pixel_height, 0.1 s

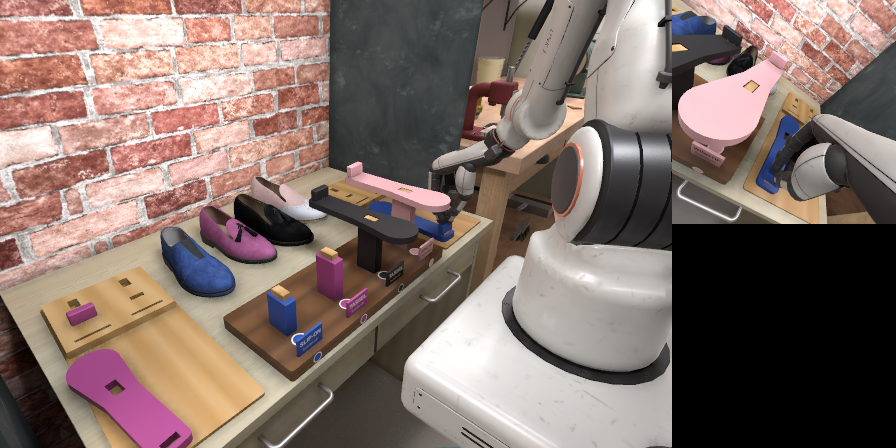R 260 431 834, -1 100 0, -70 -1 72, 0, tips 21 59 176, 34 73 177, 8 72 177, -14 59 84, -30 58 76. Base. Camera 495, 0 48 88, 100 0 0

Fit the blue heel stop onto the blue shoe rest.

R446221048499500499500t503523491i498492497m499492496r500501500l500500501 B500500500
